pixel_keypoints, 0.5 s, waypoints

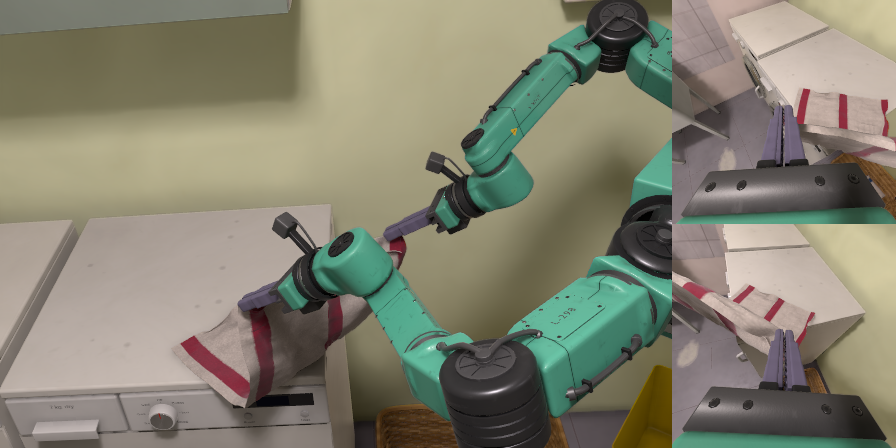R 97 14 1264, -71 35 61, 37 -55 75, 2. L -127 113 1075, -67 29 68, 48 -53 70, 2. Camera 1799, -8 -83 -56

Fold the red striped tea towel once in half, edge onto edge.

R611471501553517499558503502 L464585500415608498409619501
